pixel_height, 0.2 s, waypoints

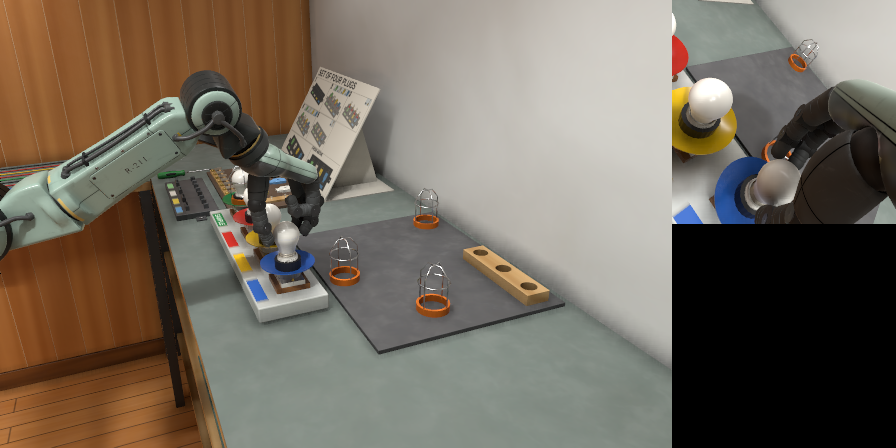R -95 379 867, 1 100 0, 72 0 70, 47, tips 20 23 149, 31 89 150, 8 90 150, -14 49 80. Base. Camera 512, -1 39 92, 100 3 0

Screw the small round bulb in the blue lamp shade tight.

R284228132500465501501t499500500i500500500m500500500r500500499 B500500500
